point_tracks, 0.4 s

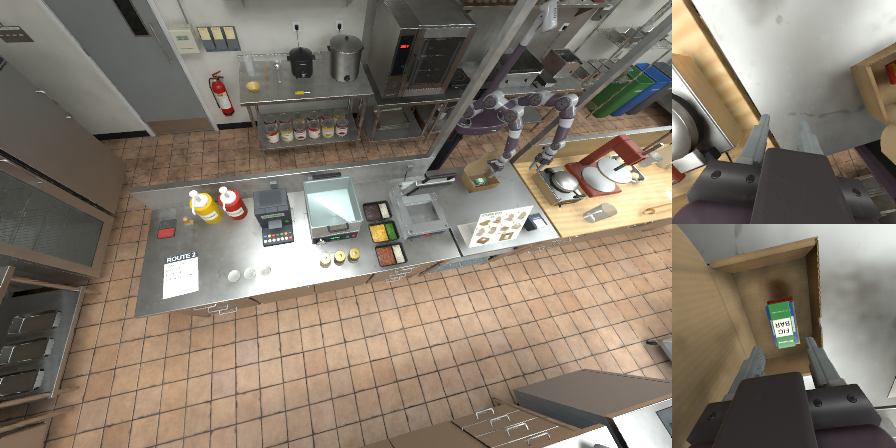R 1246 -415 1831, -6 44 90, 25 88 -41, 59. L 1573 -439 1776, 0 55 84, -89 -38 25, 40. Base. Camera 1540, 6 -43 -90
0: (497.8, 162.2, 1.724)
1: (484.9, 168.4, 1.848)
2: (490.0, 176.0, 1.815)
10: (545.2, 155.6, 1.676)
11: (529.1, 166.5, 1.784)
12: (537.6, 168.9, 1.769)
base: (0.000, 0.000, 0.000)

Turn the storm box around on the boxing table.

0: (498.9, 167.7, 1.726)
1: (486.0, 173.8, 1.849)
2: (490.9, 181.0, 1.818)
10: (544.4, 155.6, 1.680)
11: (528.6, 166.5, 1.788)
12: (537.1, 168.9, 1.772)
